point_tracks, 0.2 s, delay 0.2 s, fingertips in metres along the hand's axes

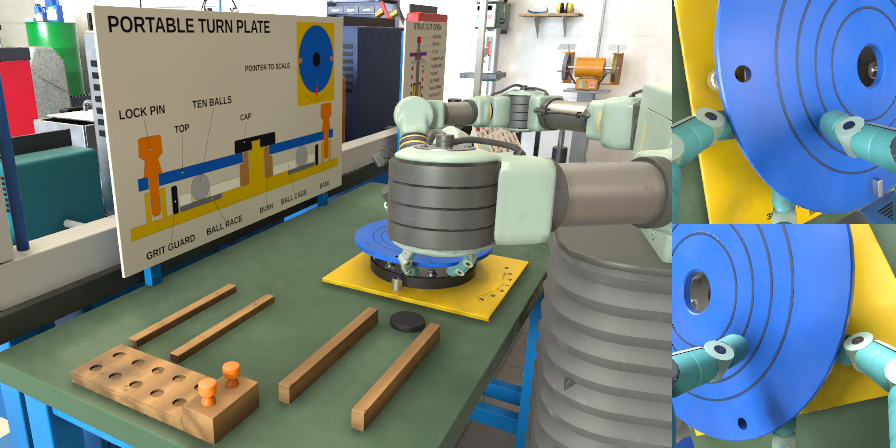R 161 -4 1166, -1 96 -29, 0 29 96, 55, tips 0 -35 147, 31 18 147, -31 18 146. L 160 59 969, 1 60 80, 1 -80 60, 55, tips 0 36 147, 31 -17 147, -31 -18 147. Base. Camera 424, 1 -95 -31
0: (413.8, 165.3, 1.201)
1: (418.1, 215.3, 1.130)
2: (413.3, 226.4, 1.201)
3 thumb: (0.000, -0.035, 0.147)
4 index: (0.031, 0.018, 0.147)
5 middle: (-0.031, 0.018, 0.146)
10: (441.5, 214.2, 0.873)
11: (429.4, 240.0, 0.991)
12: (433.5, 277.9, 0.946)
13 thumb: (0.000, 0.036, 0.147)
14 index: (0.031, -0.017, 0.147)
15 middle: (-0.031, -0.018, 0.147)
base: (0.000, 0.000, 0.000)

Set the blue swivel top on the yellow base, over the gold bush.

0: (413.5, 171.1, 1.204)
1: (417.5, 222.5, 1.141)
2: (413.6, 231.0, 1.198)
4 index: (0.029, 0.012, 0.146)
5 middle: (-0.030, 0.014, 0.146)
10: (440.8, 221.7, 0.877)
11: (429.0, 249.9, 0.992)
12: (432.2, 280.5, 0.955)
14 index: (0.029, -0.012, 0.146)
15 middle: (-0.030, -0.014, 0.146)
